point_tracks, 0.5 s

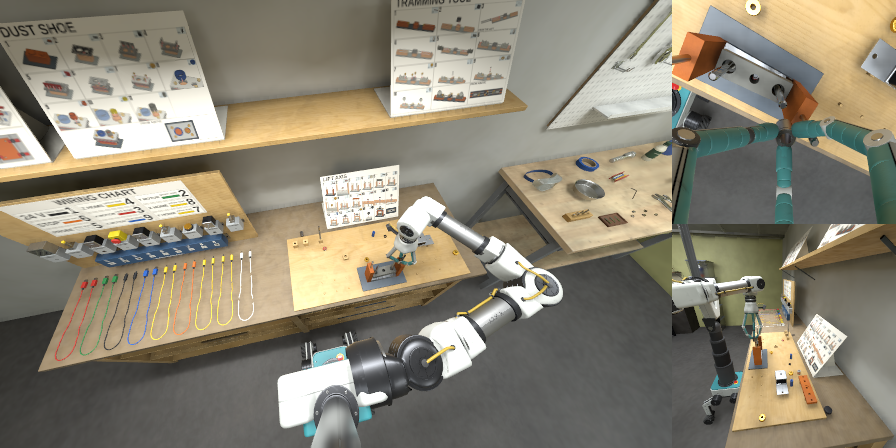R 270 150 942, 11 53 84, 97 -23 1, 13, tips 0 -12 198, 12 7 199, -11 6 199. Base. Camera 1085, -1 -54 -84
0: (403.4, 246.2, 0.840)
1: (395.5, 259.6, 0.941)
2: (403.0, 257.8, 0.942)
3: (0.000, -0.012, 0.198)
4: (0.012, 0.007, 0.199)
5: (-0.011, 0.006, 0.199)
base: (0.000, 0.000, 0.000)

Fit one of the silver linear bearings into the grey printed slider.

0: (403.0, 247.1, 0.847)
1: (396.5, 259.9, 0.948)
2: (401.1, 258.8, 0.948)
3: (0.000, -0.002, 0.195)
4: (-0.004, -0.003, 0.192)
5: (0.005, 0.000, 0.193)
